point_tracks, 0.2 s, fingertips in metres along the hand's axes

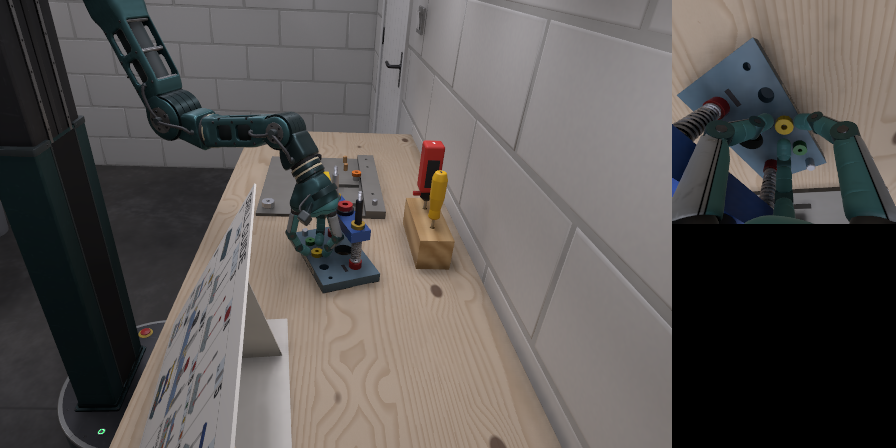R -39 46 920, 1 85 52, -78 -32 54, 29, tips 0 -23 152, 20 11 152, -20 11 152. Base. Camera 547, 4 -86 -51
0: (314.0, 193.2, 0.857)
1: (325.1, 249.4, 0.906)
2: (307.1, 241.1, 0.933)
3 thumb: (0.000, -0.023, 0.152)
4 index: (0.020, 0.011, 0.152)
5 middle: (-0.020, 0.011, 0.152)
base: (0.000, 0.000, 0.000)

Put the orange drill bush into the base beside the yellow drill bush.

0: (314.2, 177.5, 0.840)
1: (325.6, 235.7, 0.890)
2: (307.1, 227.5, 0.916)
3 thumb: (0.000, -0.023, 0.153)
4 index: (0.020, 0.012, 0.153)
5 middle: (-0.020, 0.011, 0.153)
